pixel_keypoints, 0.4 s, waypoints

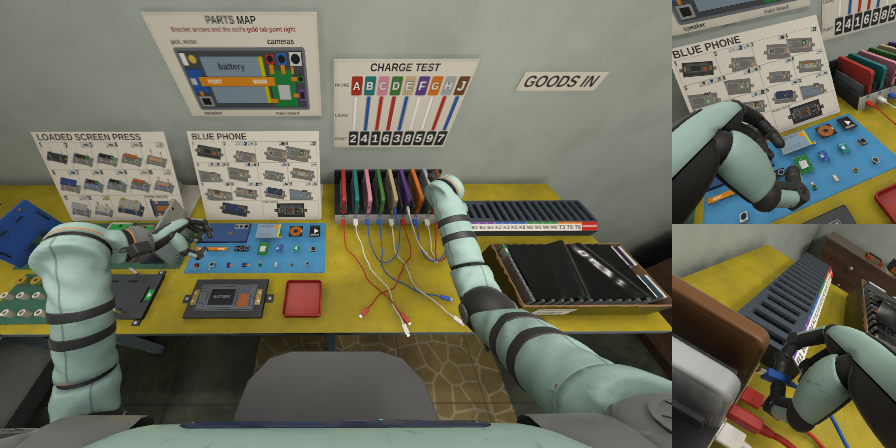R 365 -29 742, -4 33 94, 100 6 2, 0, tips 15 30 90, 21 44 91, 5 37 53. L -286 47 511, 57 48 66, 5 79 -61, 14, tips 14 -21 91, 14 -58 91, 6 -37 62. Base. Head 0 49. Camera 1443, 0 -62 -79

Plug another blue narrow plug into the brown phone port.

R629461500605485500611486500t502508497i496492494m500500500 L316490500371540496377518504t499501500i500500500m500500500 B500500500
